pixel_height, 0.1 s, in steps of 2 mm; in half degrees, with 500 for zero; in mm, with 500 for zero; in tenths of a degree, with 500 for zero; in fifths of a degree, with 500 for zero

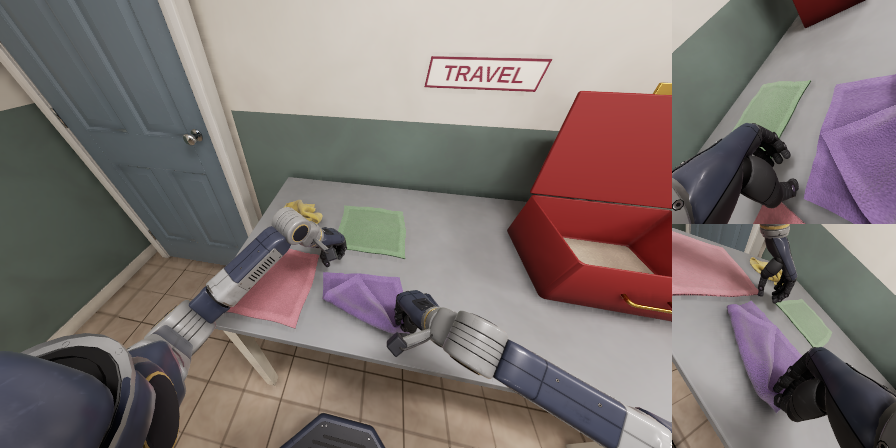R 161 549 239, -1 100 4, -19 -4 98, 0, tips 14 37 124, 22 52 126, 2 52 126, -13 47 122, -28 49 109. L -9 552 437, 0 100 0, -72 0 -70, 30, tips 15 -24 124, 21 -69 125, 4 -70 125, -13 -70 122, -27 -72 109. Base. Head 12 43. Camera 1406, 0 68 73, 100 0 0

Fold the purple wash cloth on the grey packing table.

R401323426500500500500t506536482i497477489m503489494r500500500l500501500 L332258427500500500499t500501500i500499500m500500500r500500500l499501501 B500500500
